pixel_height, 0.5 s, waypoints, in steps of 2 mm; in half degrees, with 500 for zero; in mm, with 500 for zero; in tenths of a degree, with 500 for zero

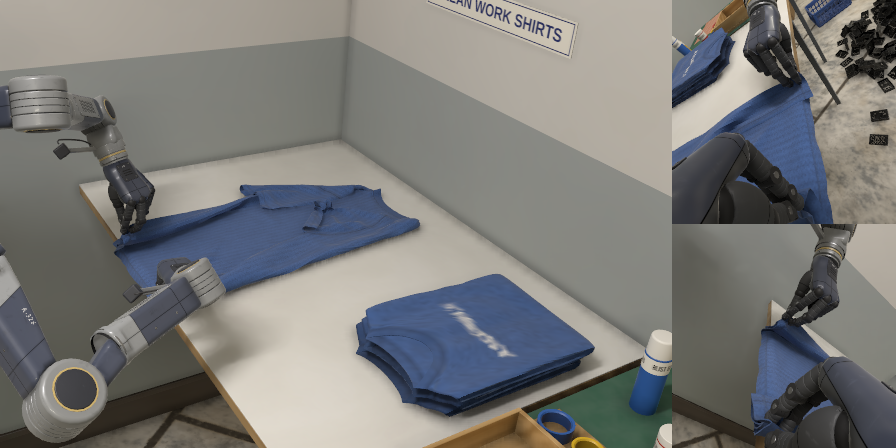R -257 871 1269, -14 93 34, -35 -37 86, 1, tips 16 36 126, 26 53 126, 6 51 127, -10 43 56, -22 42 51. L -377 828 1466, -4 100 4, -78 -5 63, 0, tips 14 -42 125, 24 -45 124, 6 -51 126, -10 -43 56, -22 -42 51. Base. Camera 1692, 3 47 88, 100 -7 0

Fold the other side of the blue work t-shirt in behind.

R168301411500500500499t504543476i492479490m497478486r500500500l500500500 L131240421505500506501t507461477i494516492m498519488r500500500l500500500 B500500500
